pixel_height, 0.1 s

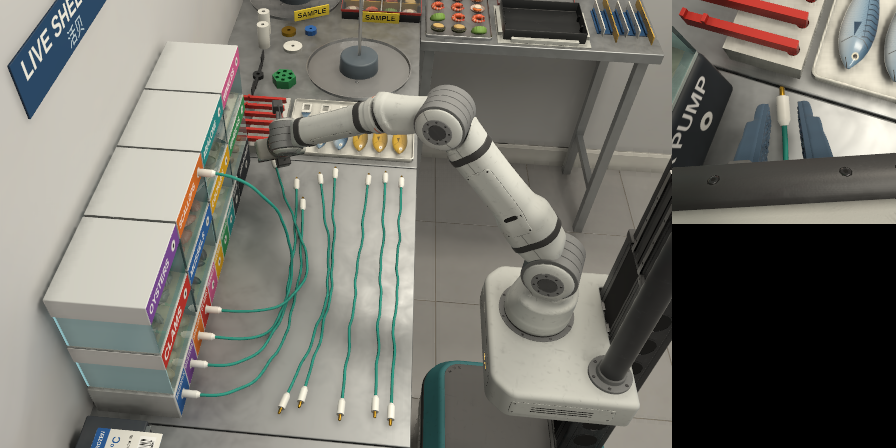R -140 1126 1287, -18 77 62, 96 -1 29, 24. Base. Camera 1181, 1 73 68, 100 -1 0

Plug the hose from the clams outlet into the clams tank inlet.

R275154049500500500500
